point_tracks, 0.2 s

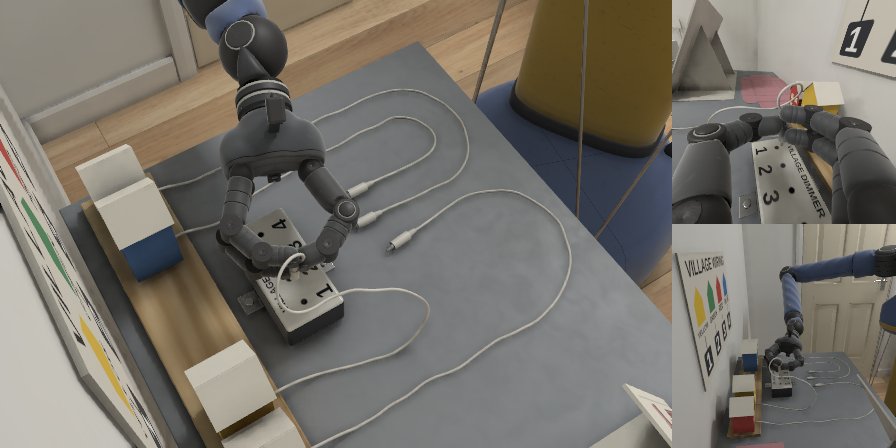R -41 45 804, 19 91 -37, -98 15 -14, 0, tips 0 -13 158, 15 4 159, -15 12 160. Camera 813, -1 -51 -86
0: (273.7, 162.4, 0.848)
1: (303.5, 266.7, 0.805)
2: (283.7, 269.9, 0.803)
3: (0.000, -0.013, 0.158)
4: (0.015, 0.004, 0.159)
5: (-0.015, 0.012, 0.160)

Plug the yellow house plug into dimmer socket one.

0: (282.0, 167.8, 0.861)
1: (302.6, 270.2, 0.810)
2: (282.4, 272.5, 0.810)
3: (0.000, -0.002, 0.151)
4: (0.015, -0.004, 0.154)
5: (-0.015, 0.002, 0.155)
